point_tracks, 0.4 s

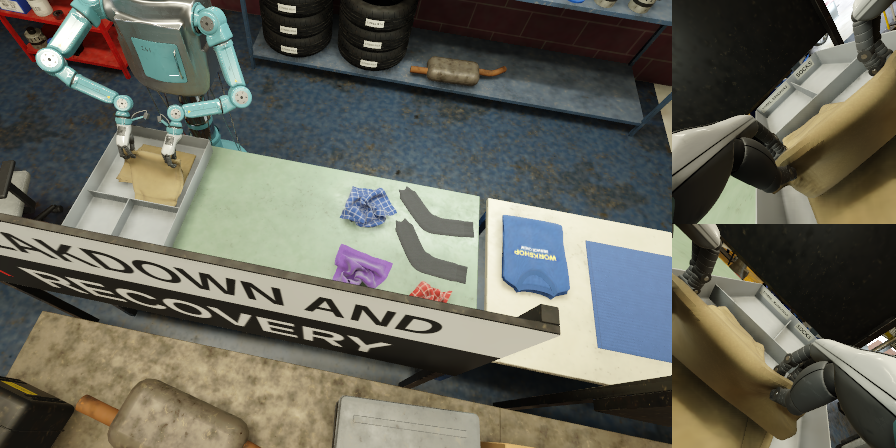R -918 -314 1771, -7 59 80, -16 79 -59, 3, tips 17 41 123, 30 55 124, 4 61 125. L -727 -275 1762, -8 59 80, 18 -78 60, 3, tips 14 -39 123, 20 -57 125, 4 -57 125. Base. Camera 1585, 5 -46 -89
0: (120.8, 132.4, 1.675)
1: (131.8, 151.4, 1.778)
2: (129.4, 154.9, 1.764)
3: (0.017, 0.041, 0.123)
4: (0.030, 0.055, 0.124)
5: (0.004, 0.061, 0.125)
10: (165.2, 141.2, 1.666)
11: (173.3, 159.8, 1.769)
12: (171.1, 163.3, 1.755)
13: (0.014, -0.039, 0.123)
14: (0.020, -0.057, 0.125)
15: (0.004, -0.057, 0.125)
base: (0.000, 0.000, 0.000)

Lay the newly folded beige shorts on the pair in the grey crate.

0: (126.5, 131.0, 1.712)
1: (137.0, 149.6, 1.815)
2: (135.0, 152.6, 1.803)
3: (0.020, 0.072, 0.107)
4: (0.020, 0.038, 0.116)
5: (0.005, 0.049, 0.120)
10: (170.0, 139.4, 1.703)
11: (177.7, 157.7, 1.806)
12: (175.9, 160.7, 1.794)
13: (0.020, -0.072, 0.106)
14: (0.020, -0.034, 0.114)
15: (0.005, -0.045, 0.119)
